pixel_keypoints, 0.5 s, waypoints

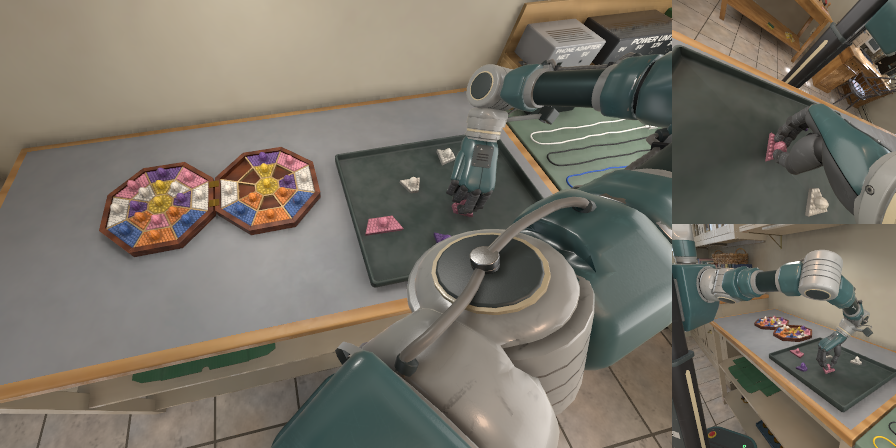R 276 -46 637, 0 53 85, -18 83 -53, 9, tips 15 33 124, 24 57 125, 6 58 125, -10 40 61, -21 40 56. Base. Head -46 57. Camera 1344, 0 -54 -84

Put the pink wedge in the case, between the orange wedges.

R659391459632450462633462469t501511496i499495498m500493497r500501496l500500497 B500500500 E500500
